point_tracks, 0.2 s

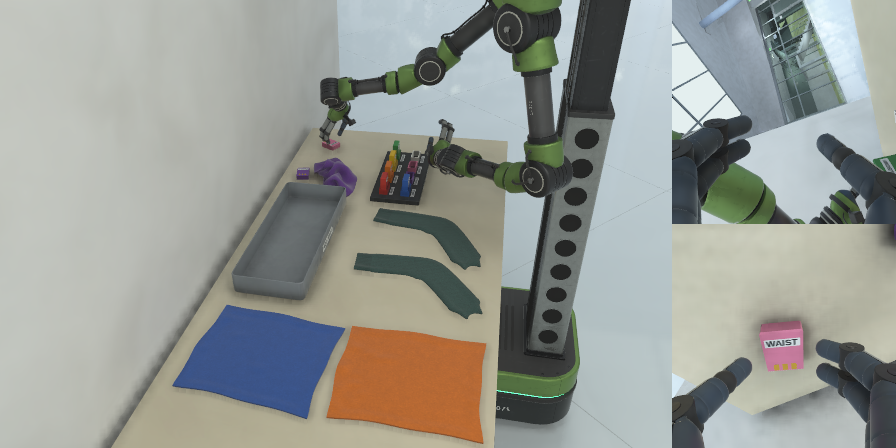R -10 -328 2355, -18 68 71, -69 43 -59, 56, tips 0 -37 146, 12 36 146, -12 36 146. L 340 -306 2119, 5 -70 72, -47 62 64, 57, tips 0 38 145, 12 -36 146, -12 -37 146. Base. Camera 1080, -4 -83 -55
0: (338.3, 108.7, 2.270)
1: (339.1, 131.4, 2.378)
2: (325.1, 138.3, 2.333)
3: (0.000, -0.037, 0.146)
4: (0.012, 0.036, 0.146)
5: (-0.012, 0.036, 0.146)
10: (438.9, 153.7, 2.033)
11: (430.2, 139.6, 2.144)
12: (443.1, 123.4, 2.095)
13: (0.000, 0.038, 0.145)
14: (0.012, -0.036, 0.146)
15: (-0.012, -0.037, 0.146)
base: (0.000, 0.000, 0.000)

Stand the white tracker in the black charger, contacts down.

0: (338.3, 108.7, 2.271)
1: (339.2, 131.4, 2.378)
2: (325.1, 138.3, 2.333)
10: (436.4, 151.0, 2.028)
11: (429.9, 139.5, 2.143)
12: (445.8, 124.6, 2.099)
